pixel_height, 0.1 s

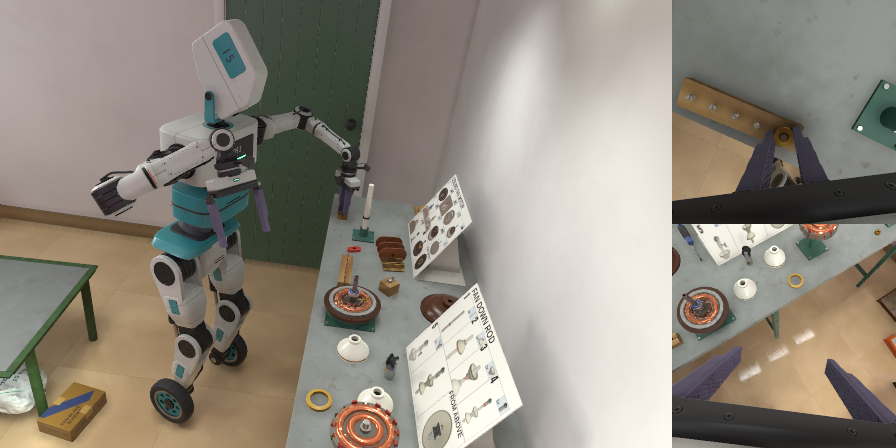R -168 704 1167, 30 91 -28, -71 3 -70, 128. L 144 987 1925, 0 100 0, 50 0 -87, 28. Base. Camera 1024, 5 48 87, 99 -11 0

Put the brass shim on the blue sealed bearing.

L343206048500500500492 B500500500
